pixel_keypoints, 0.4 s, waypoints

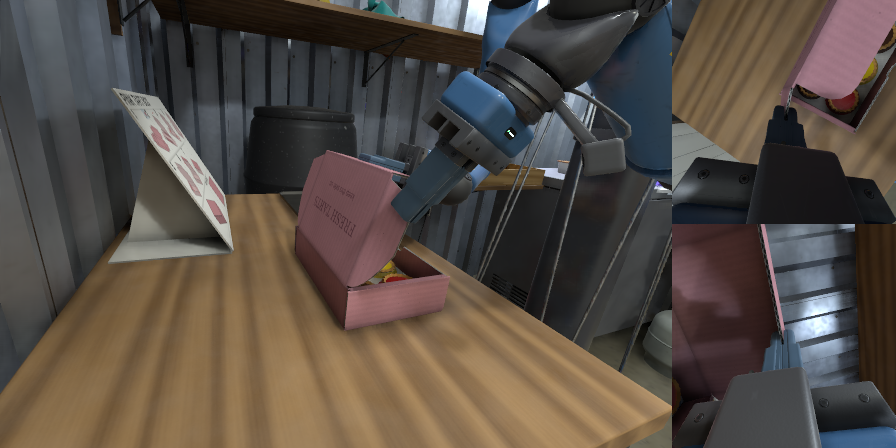R 50 -92 472, -79 -8 -61, 28 -93 -23, 2. L 77 -19 327, -56 70 44, 70 13 70, 2. Base. Camera 1068, 7 -94 -32

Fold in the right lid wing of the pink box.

R582421494525435510536375487 L663324499578474495569470504 B500500500
